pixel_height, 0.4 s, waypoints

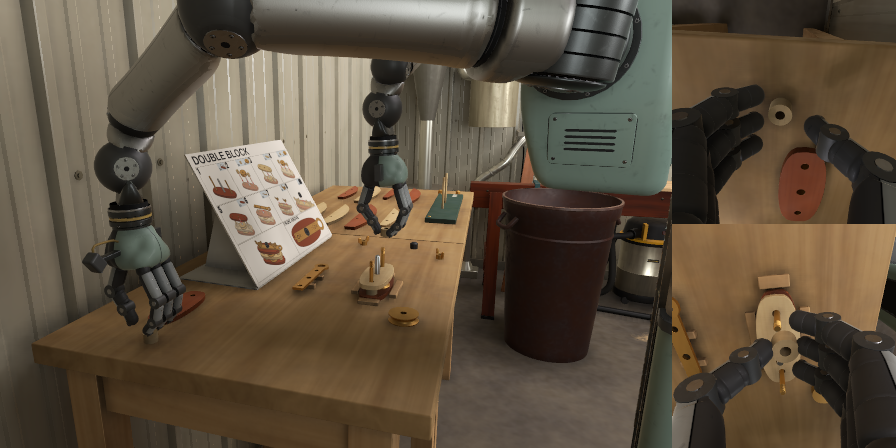R 100 243 944, 5 100 -2, 95 -5 -30, 16, tips 0 -17 145, 23 13 146, 0 17 147, -23 13 146. L -298 320 686, 3 100 -1, -95 3 32, 31, tips 0 25 145, 23 -24 146, 0 -24 147, -23 -24 147. Base. Camera 361, 0 24 97, 100 0 0

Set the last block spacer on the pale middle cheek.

R381239090500500498486t500504499i500500500m500493498r500500500 L148328020500501500501t500501500i500500500m500500499r500500500 B501500500
